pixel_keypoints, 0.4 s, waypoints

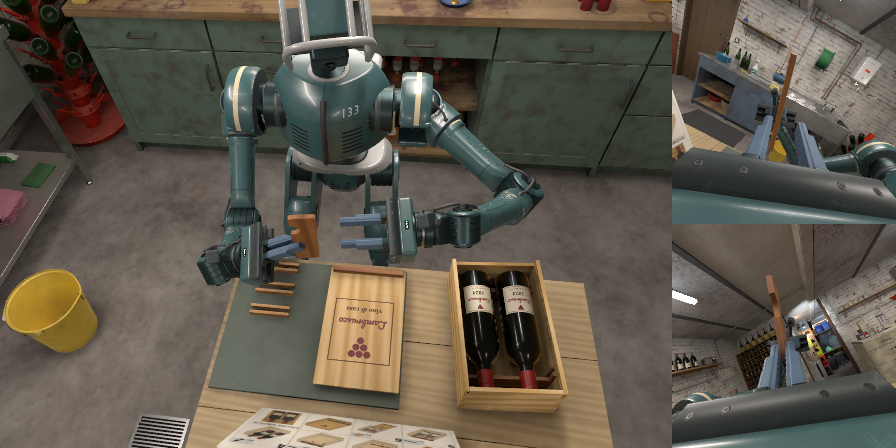R -72 34 947, 83 -26 -49, 5 91 -41, 7. L 20 16 930, -100 5 4, -3 -91 41, 32. Base. Camera 1158, -5 -61 -79

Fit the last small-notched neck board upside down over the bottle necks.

R413548497460517493461532496 L576507500 B501501500
